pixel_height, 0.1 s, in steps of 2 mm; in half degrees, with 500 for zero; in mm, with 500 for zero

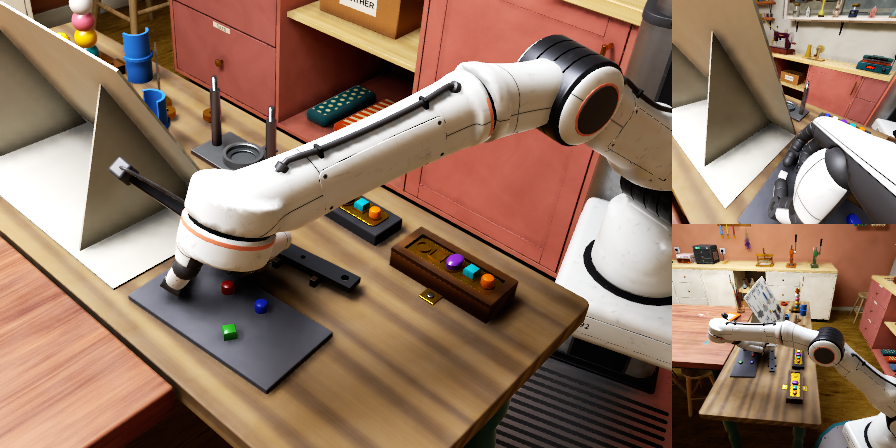R -146 648 737, -43 89 19, 39 -1 92, 11, tips 25 44 155, 25 90 157, 9 62 105, -14 57 94, -30 56 84. Camera 1448, 4 61 79, 100 -6 0

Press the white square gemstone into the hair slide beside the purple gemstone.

R190269397500500500499t500500500i501499500m500500500r500500500l500500500
